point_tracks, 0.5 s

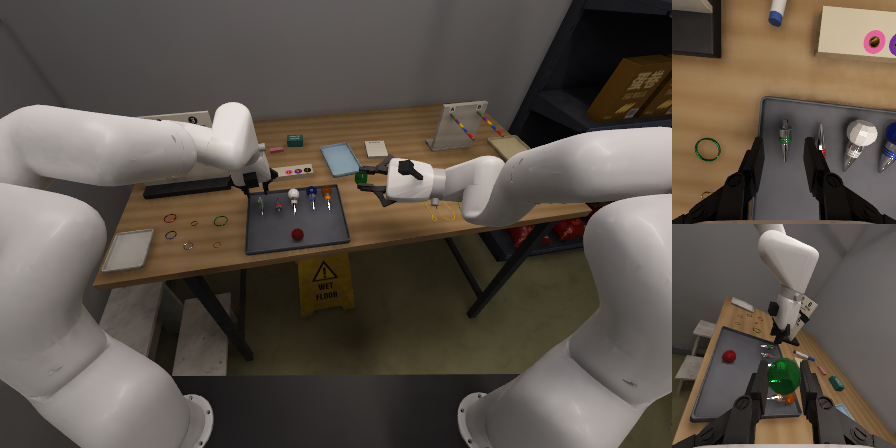R 80 -113 717, -98 -10 14, 13 -98 16, 33. L -236 -104 845, -7 46 89, 96 -20 18, 43. Camera 644, 0 -66 -75
0: (416.5, 181.9, 0.700)
1: (366.0, 188.0, 0.712)
2: (368.3, 167.8, 0.721)
10: (246.4, 161.0, 0.739)
11: (265.6, 185.5, 0.851)
12: (243.9, 189.4, 0.840)

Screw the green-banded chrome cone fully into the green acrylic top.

0: (416.6, 181.8, 0.700)
1: (366.9, 181.6, 0.715)
2: (367.7, 173.9, 0.718)
10: (248.1, 164.5, 0.748)
11: (265.3, 188.6, 0.859)
12: (246.9, 191.9, 0.850)
